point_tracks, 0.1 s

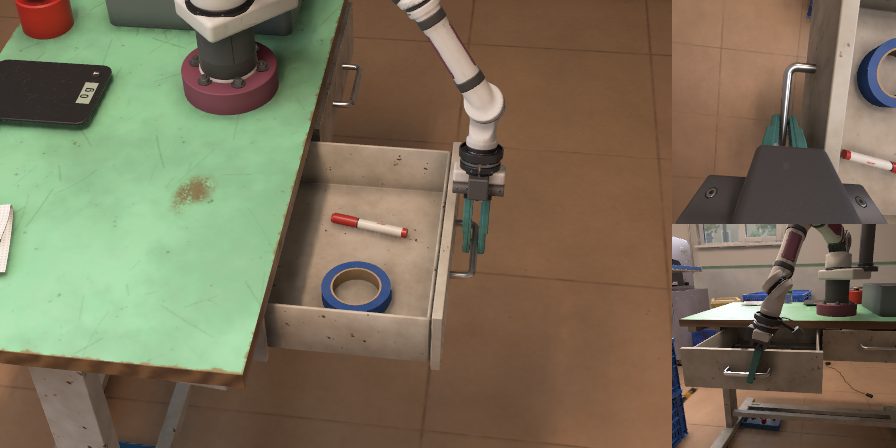R 225 34 1830, -2 90 44, -99 -8 13, 12. Camera 1965, -4 -72 -69
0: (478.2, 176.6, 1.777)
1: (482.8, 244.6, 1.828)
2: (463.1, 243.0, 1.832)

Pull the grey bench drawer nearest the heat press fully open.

0: (500.5, 178.4, 1.774)
1: (505.4, 246.9, 1.822)
2: (493.0, 246.4, 1.825)
